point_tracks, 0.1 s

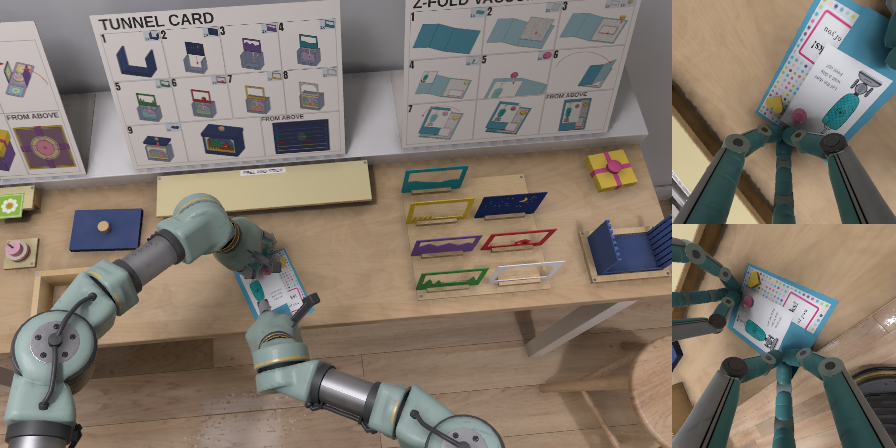R -120 177 1075, -19 -13 97, 30 94 18, 3, tips 0 -10 147, 9 4 146, -8 5 147. L -145 60 1130, 26 26 93, -4 97 -26, 1, tips 0 7 144, 8 -5 146, -8 -5 147. Base. Camera 1081, 0 -39 -92
0: (274.6, 341.6, 0.958)
1: (266.6, 314.5, 1.073)
2: (270.7, 326.1, 1.077)
3: (0.000, -0.010, 0.147)
4: (0.009, 0.004, 0.146)
5: (-0.008, 0.005, 0.147)
10: (232.6, 240.2, 1.018)
11: (258.4, 260.1, 1.128)
12: (259.2, 249.2, 1.133)
13: (0.000, 0.007, 0.144)
14: (0.008, -0.005, 0.146)
15: (-0.008, -0.005, 0.147)
base: (0.000, 0.000, 0.000)

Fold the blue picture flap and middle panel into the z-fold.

0: (274.6, 340.6, 0.960)
1: (266.6, 313.8, 1.075)
2: (270.7, 325.4, 1.079)
3: (0.000, -0.009, 0.147)
4: (0.009, 0.005, 0.147)
10: (234.1, 243.8, 1.037)
11: (258.9, 263.8, 1.146)
12: (259.8, 251.7, 1.152)
13: (0.000, 0.011, 0.147)
14: (0.008, -0.005, 0.147)
